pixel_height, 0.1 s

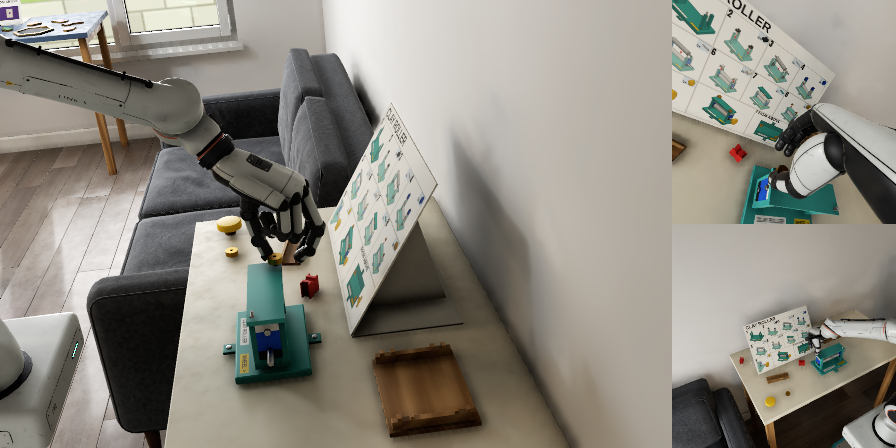R -131 595 1101, 4 100 -2, 99 -4 -16, 38, tips 21 34 178, 34 93 178, 9 93 178, -14 57 92, -31 56 83. Base. Camera 730, -3 45 89, 100 8 0

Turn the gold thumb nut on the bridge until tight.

R297248135501500499494t500506499m500500500r500500501l501500502 B500500500
